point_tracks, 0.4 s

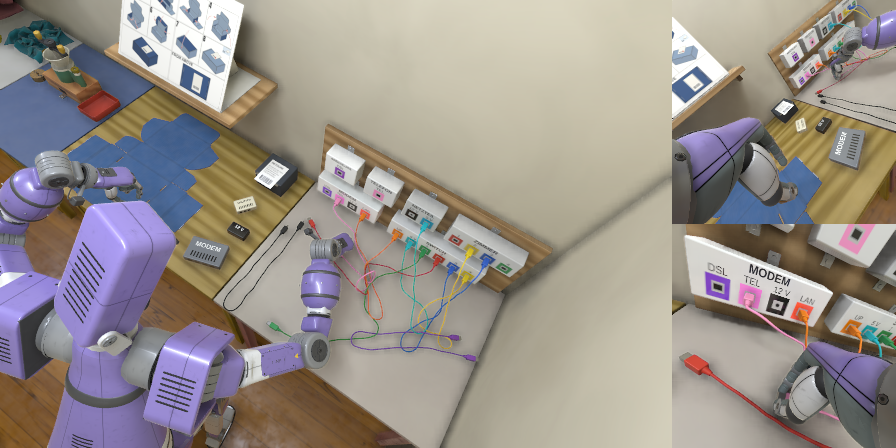R -3 86 1390, -22 34 91, 81 -45 37, 1, tips 16 36 123, 16 59 125, 7 44 64, -10 42 57. L -591 -72 1122, -9 50 86, -77 51 -38, 15, tips 15 -25 124, 15 -68 125, 6 -43 75, -10 -40 67. Base. Camera 1251, 10 -50 -86
0: (342.2, 236.8, 1.280)
1: (331.7, 248.6, 1.386)
2: (336.5, 245.8, 1.393)
3: (0.016, 0.036, 0.123)
4: (0.016, 0.059, 0.125)
5: (0.007, 0.044, 0.064)
6: (-0.010, 0.042, 0.057)
10: (113.1, 172.3, 1.019)
11: (123.6, 200.9, 1.115)
12: (135.5, 194.9, 1.128)
13: (0.015, -0.025, 0.124)
14: (0.015, -0.068, 0.125)
15: (0.006, -0.043, 0.075)
16: (-0.010, -0.040, 0.067)
base: (0.000, 0.000, 0.000)

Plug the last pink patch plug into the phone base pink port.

0: (342.2, 236.9, 1.280)
1: (331.3, 248.9, 1.386)
2: (336.9, 245.7, 1.394)
3: (0.015, 0.033, 0.123)
4: (0.016, 0.061, 0.125)
5: (0.007, 0.045, 0.064)
6: (-0.010, 0.042, 0.056)
10: (113.2, 172.3, 1.019)
11: (123.5, 200.9, 1.115)
12: (135.6, 194.9, 1.129)
13: (0.015, -0.025, 0.125)
14: (0.016, -0.068, 0.126)
15: (0.006, -0.043, 0.074)
